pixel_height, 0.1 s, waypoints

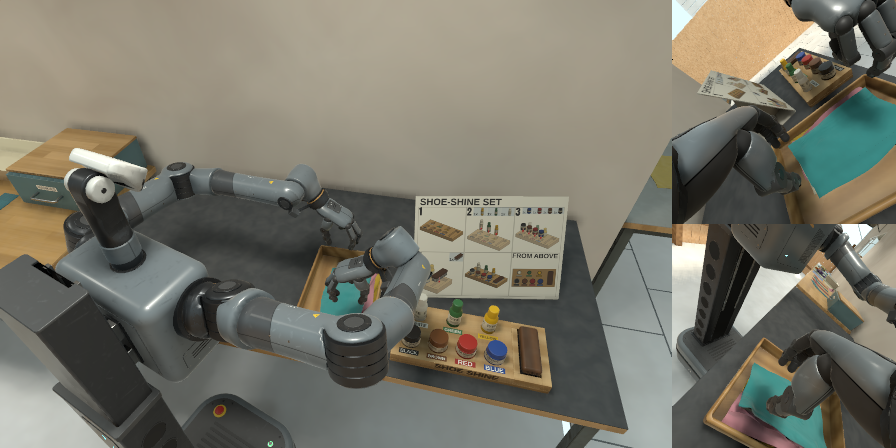R 3 847 684, -3 100 1, -97 -3 25, 50, tips 17 14 124, 27 80 125, 6 80 125, -13 40 67. L -16 846 888, 2 100 -1, -97 2 25, 50, tips 16 -13 123, 27 -80 125, 6 -80 125, -13 -41 66. Base. Camera 994, -2 66 75, 100 3 0

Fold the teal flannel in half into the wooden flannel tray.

R347295157501501500505t500497500i500503500m500503500r500500500 L325239158500500500505t500503500i500497500m500497500r500500500 B500500500
